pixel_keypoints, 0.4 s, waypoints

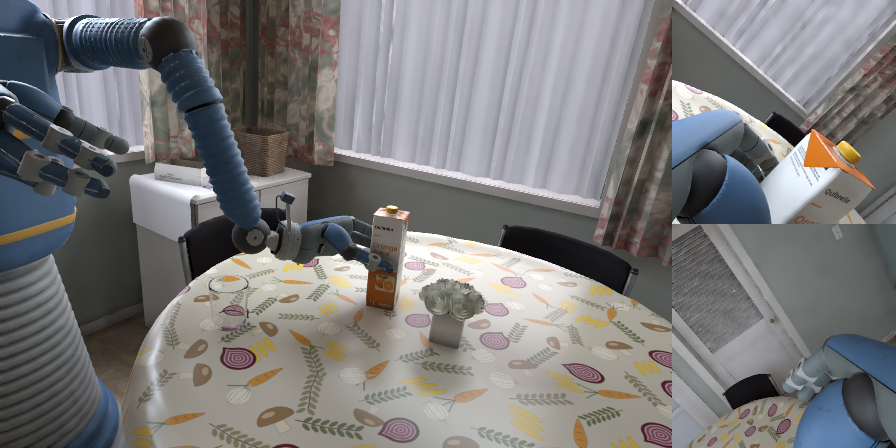R -330 -95 658, 82 39 42, 28 36 -89, 154, tips 26 -18 196, 41 167 199, 11 168 200, -18 65 107. L 120 76 1052, 89 42 -19, -34 30 -89, 60, tips 27 -30 198, 37 -116 199, 7 -116 199, -22 -115 193. Camera 1282, 6 -94 -34

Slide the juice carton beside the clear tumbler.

R178339500279381500259423500t500500500i500500500m499500500r500499500 L506495489549535495555521483t502462491i500522495m500511497r500506499
